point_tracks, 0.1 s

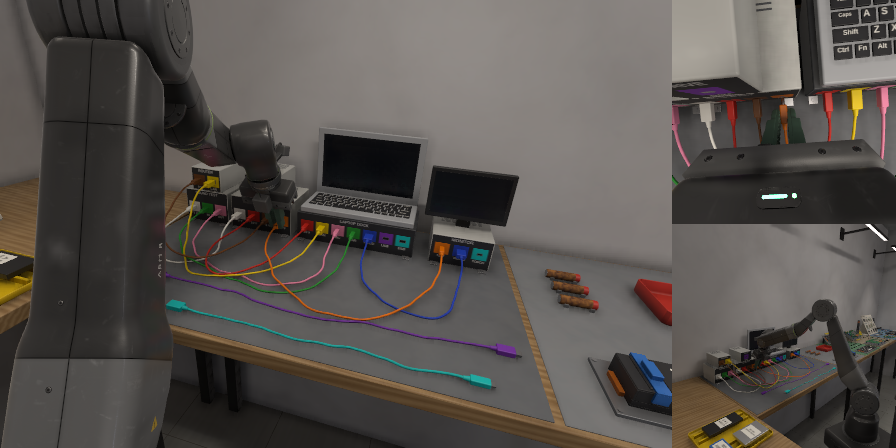R -139 -5 844, 6 66 75, 96 16 -22, 10. Base. Camera 392, 6 -91 -40
0: (265.4, 182.7, 0.754)
1: (270.0, 219.8, 0.847)
2: (281.7, 221.9, 0.841)
base: (0.000, 0.000, 0.000)

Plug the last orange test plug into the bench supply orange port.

0: (267.3, 181.6, 0.762)
1: (273.5, 218.9, 0.854)
2: (281.3, 220.3, 0.850)
